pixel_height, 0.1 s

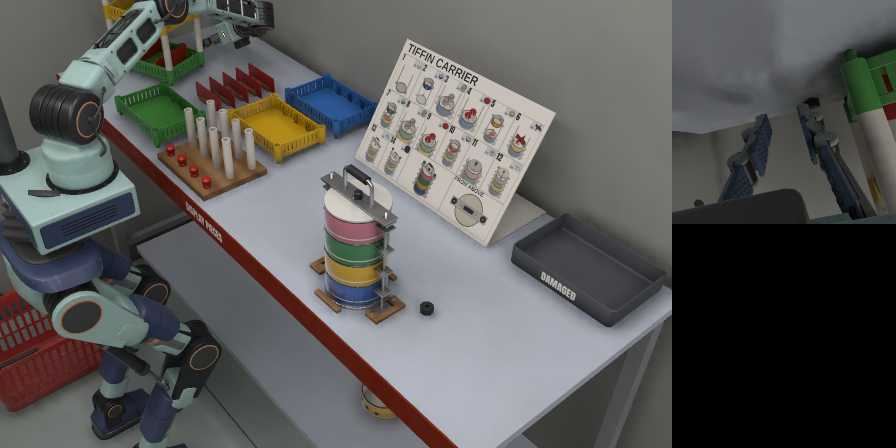R -369 968 2049, -61 53 59, -70 -1 -72, 34. Base. Camera 1011, 0 63 78, 100 0 0

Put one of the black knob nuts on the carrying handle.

R204040037501496500500 B500500500
